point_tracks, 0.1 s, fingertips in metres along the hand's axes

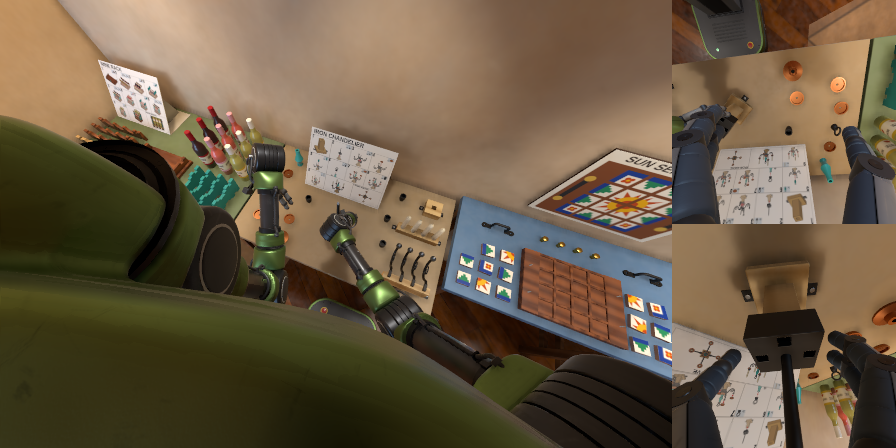R 13 -10 974, -20 1 98, -92 34 -19, 95, tips 0 -57 145, 12 56 147, -12 55 147. L -228 -107 804, 3 44 90, -82 -50 27, 126, tips 0 75 145, 12 -74 147, -12 -74 147. Base. Camera 1828, 0 -42 -91
0: (344.7, 220.2, 0.857)
1: (349.9, 216.3, 0.985)
2: (325.7, 225.3, 0.963)
3 thumb: (0.000, -0.057, 0.145)
4 index: (0.012, 0.056, 0.147)
5 middle: (-0.012, 0.055, 0.147)
10: (260.3, 171.5, 0.696)
11: (256.6, 184.0, 0.824)
12: (287.0, 202.7, 0.784)
13 thumb: (0.000, 0.075, 0.145)
14 index: (0.012, -0.074, 0.147)
15 middle: (-0.012, -0.074, 0.147)
base: (0.000, 0.000, 0.000)

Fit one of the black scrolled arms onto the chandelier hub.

0: (349.1, 219.9, 0.815)
1: (354.1, 215.8, 0.944)
2: (328.5, 225.3, 0.921)
3 thumb: (0.000, -0.058, 0.145)
5 middle: (-0.012, 0.056, 0.147)
10: (260.4, 171.5, 0.696)
11: (256.6, 184.0, 0.823)
12: (287.0, 202.7, 0.784)
